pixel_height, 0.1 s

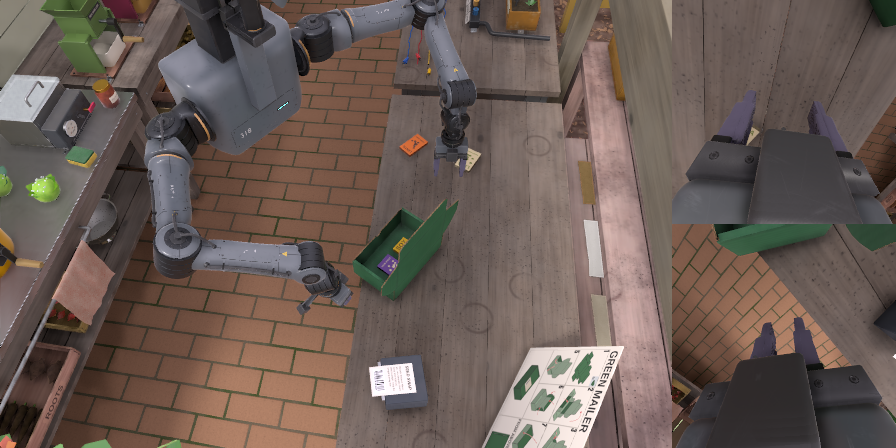R -101 1276 564, 17 97 19, 75 0 -66, 26. L 244 1301 993, -2 98 -18, -100 0 10, 68. Base. Camera 1408, -8 85 53, 100 9 0

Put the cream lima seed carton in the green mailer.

L457158102500520500500 B500500500
